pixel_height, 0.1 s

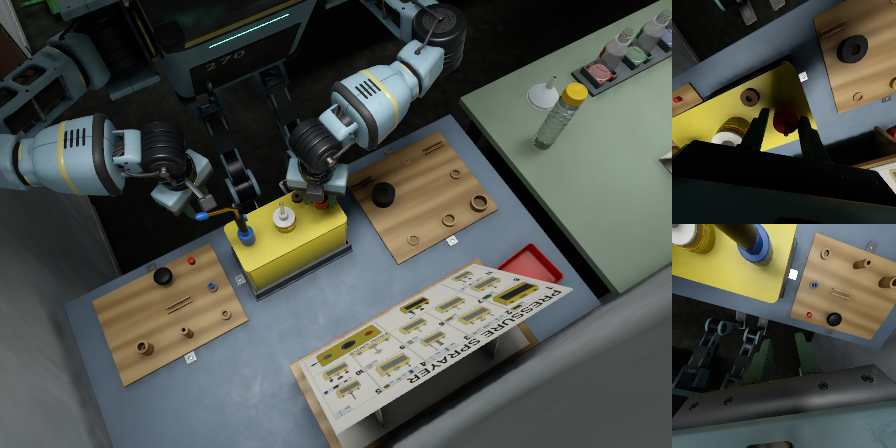R -282 900 438, 1 100 1, -52 1 -85, 32. L -38 930 464, 0 100 0, 99 0 -14, 41. Base. Camera 1141, 0 92 40, 100 0 0

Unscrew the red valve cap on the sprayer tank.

R197204241 L318198211500554500484 B500500500
